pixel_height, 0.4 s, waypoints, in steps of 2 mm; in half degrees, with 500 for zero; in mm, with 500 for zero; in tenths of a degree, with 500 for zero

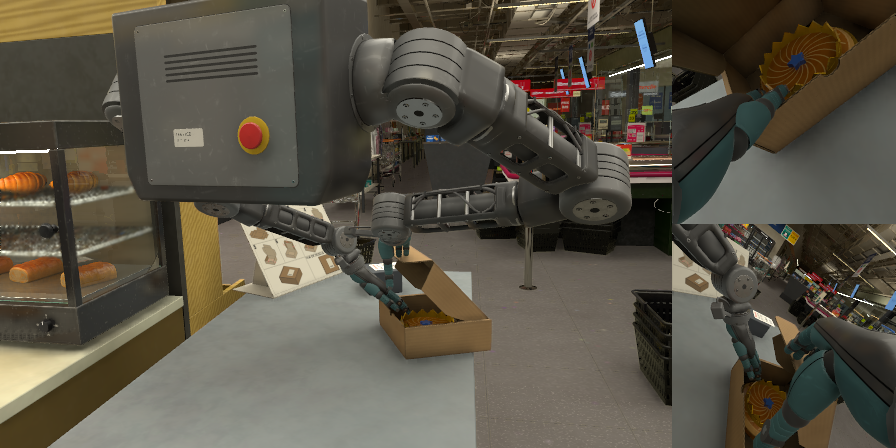R 113 311 1201, 7 93 36, 18 -37 91, 96, tips 15 -13 123, 21 106 124, 4 107 125, -12 106 122. L 72 497 1400, -15 99 0, -98 -14 -11, 29, tips 57 -103 75, 27 -143 97, 5 -151 104, -18 -147 95. Base. Camera 1344, -1 17 99, 100 4 0

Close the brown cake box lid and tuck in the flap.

R391267517t500500500m500500500r500500500 L369319421499500502499t499500500i500500500m487498498r515503502 B500500500
